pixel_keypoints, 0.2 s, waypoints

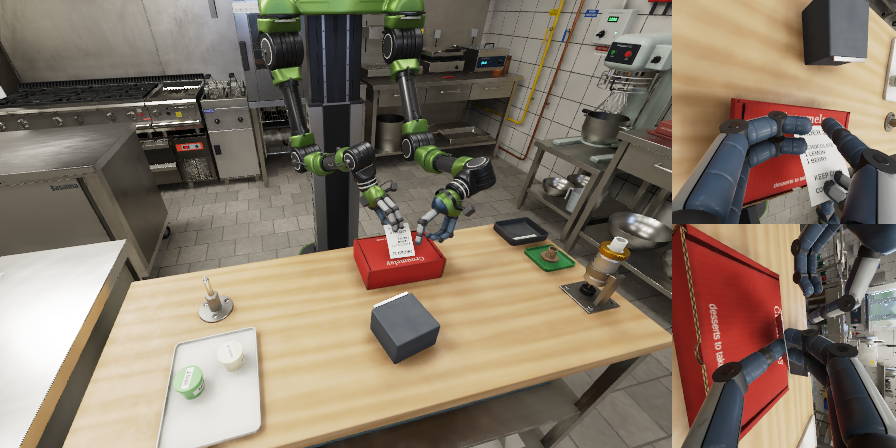R 176 9 905, 51 80 -32, 9 -42 -90, 0, tips 0 -5 145, 12 8 146, -12 9 146. L 270 54 859, -31 94 13, -87 -23 -43, 18, tips 0 50 146, 12 15 123, -12 15 123. Base. Camera 672, -1 -81 -58

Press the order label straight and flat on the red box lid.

R535465526555513526557509526t500506497i500495498m500494498 L582482515561540512574545516t500499500i500500500m500500500 B499500500
